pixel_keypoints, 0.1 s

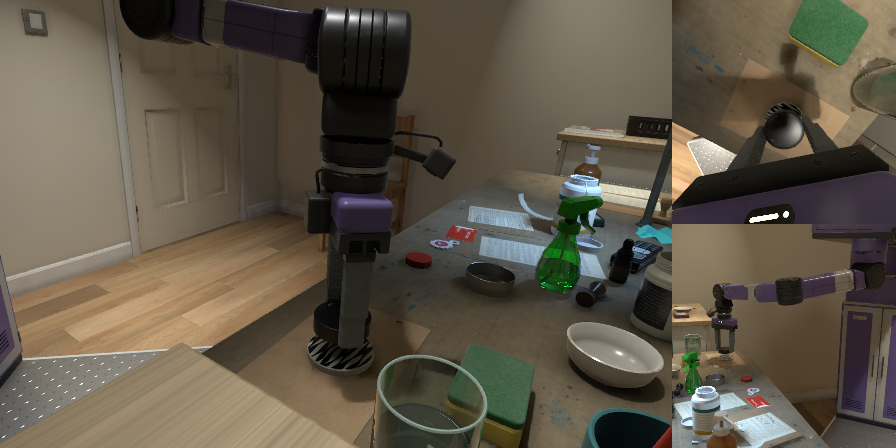R 8 98 445, -6 94 33, 19 34 -92, 62. Camera 292, 6 -94 -33

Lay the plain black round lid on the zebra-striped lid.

R513480499498612490512667510
